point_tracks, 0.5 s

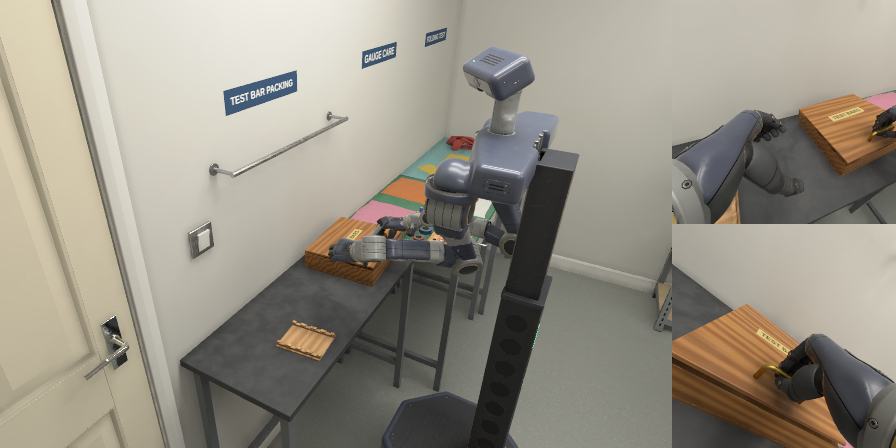R 168 67 1805, -36 72 59, -82 -55 17, 0, tips 14 41 123, 20 50 124, 4 48 123, -12 48 121, -29 54 110. L 51 107 1493, 18 45 87, 85 37 -37, 80, tips 15 0 124, 21 -94 125, 3 -94 125, -13 -94 122, -27 -95 107. Base. Camera 1831, 1 -88 -48
0: (391.9, 217.8, 1.734)
1: (380.6, 241.7, 1.803)
2: (376.3, 238.8, 1.807)
3: (0.014, 0.041, 0.123)
4: (0.020, 0.050, 0.124)
5: (0.004, 0.048, 0.123)
6: (-0.012, 0.048, 0.121)
7: (-0.029, 0.054, 0.110)
10: (344.9, 240.6, 1.389)
11: (364.6, 262.6, 1.475)
12: (337.7, 250.2, 1.512)
13: (0.015, 0.000, 0.124)
14: (0.021, -0.094, 0.125)
15: (0.003, -0.094, 0.125)
16: (-0.013, -0.094, 0.122)
17: (-0.027, -0.095, 0.107)
base: (0.000, 0.000, 0.000)

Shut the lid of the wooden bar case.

0: (392.7, 219.4, 1.736)
1: (380.9, 243.0, 1.806)
2: (376.6, 240.1, 1.809)
3: (0.017, 0.057, 0.116)
4: (0.020, 0.043, 0.121)
5: (0.004, 0.047, 0.123)
6: (-0.012, 0.047, 0.121)
7: (-0.027, 0.049, 0.108)
10: (345.0, 240.6, 1.388)
11: (364.7, 262.6, 1.475)
12: (337.8, 250.2, 1.511)
15: (0.004, -0.094, 0.125)
16: (-0.013, -0.095, 0.122)
17: (-0.027, -0.096, 0.107)
